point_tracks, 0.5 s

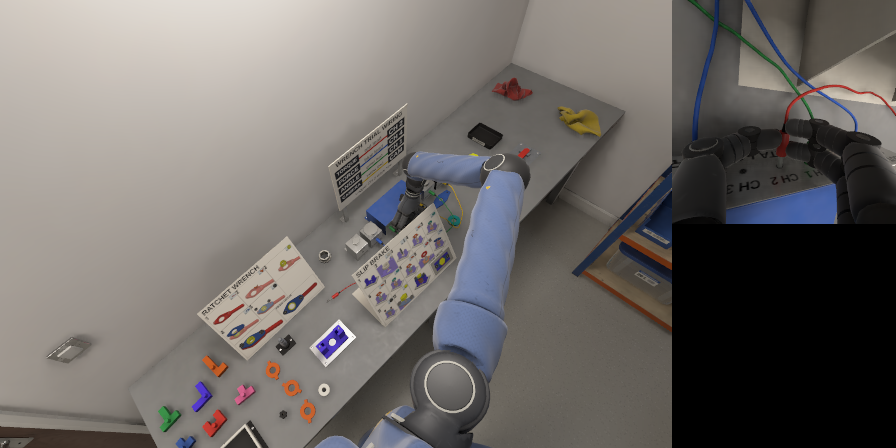R 296 13 1600, -6 73 68, -70 45 -56, 3, tips 0 -14 158, 15 11 160, -15 13 161. Base. Camera 2245, -14 -51 -85
0: (408.3, 204.8, 1.519)
1: (404.3, 224.7, 1.606)
2: (401.2, 227.1, 1.593)
3: (0.000, -0.014, 0.158)
4: (0.015, 0.011, 0.160)
5: (-0.015, 0.013, 0.161)
base: (0.000, 0.000, 0.000)

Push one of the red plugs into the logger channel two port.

0: (405.2, 202.5, 1.524)
1: (400.4, 221.9, 1.614)
2: (397.8, 224.1, 1.602)
3: (0.000, 0.003, 0.147)
4: (0.015, -0.002, 0.152)
5: (-0.015, -0.004, 0.151)
base: (0.000, 0.000, -0.001)
